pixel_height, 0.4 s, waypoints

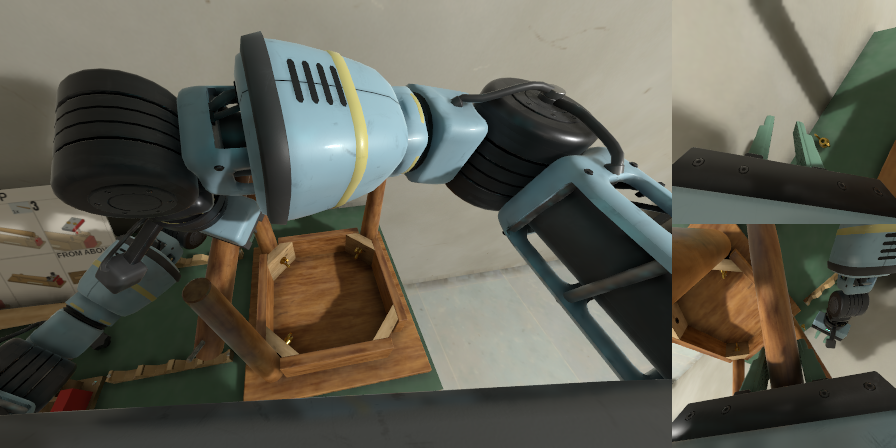R -154 274 226, -10 90 42, -94 -22 24, 36. L -261 475 516, 33 38 87, 50 71 -50, 28. Base. Camera 613, 0 75 66, 100 0 0

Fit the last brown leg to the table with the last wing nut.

R231231340500500500490 L251212083454462476500 B500500500
